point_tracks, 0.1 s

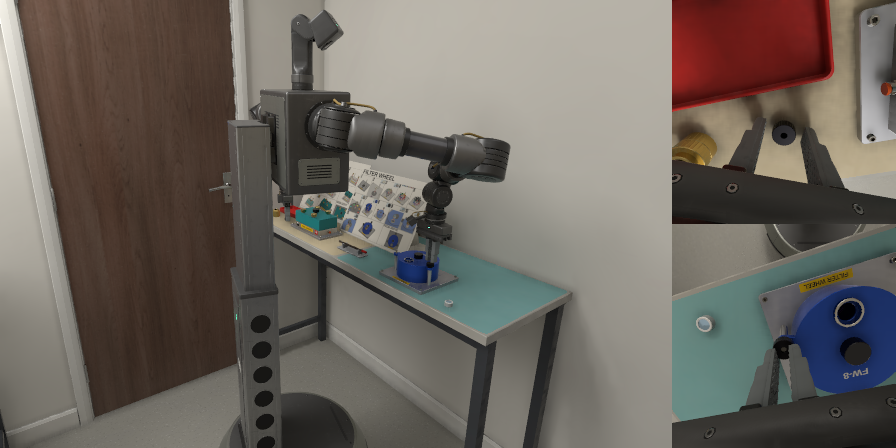R 307 108 1423, -2 95 30, -55 -26 79, 13. L -234 -32 2131, -2 95 31, 20 31 -93, 39. Base. Camera 639, 1 -95 -30
0: (433.7, 221.0, 1.386)
1: (434.1, 258.3, 1.410)
2: (426.8, 255.0, 1.436)
10: (285.9, 192.1, 2.093)
11: (287.0, 218.1, 2.103)
12: (285.8, 214.5, 2.158)
base: (0.000, 0.000, 0.000)

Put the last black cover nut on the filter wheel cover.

0: (433.5, 221.1, 1.386)
1: (434.0, 258.4, 1.409)
2: (426.6, 255.0, 1.435)
10: (285.7, 192.4, 2.093)
11: (286.8, 218.5, 2.103)
12: (285.6, 214.9, 2.158)
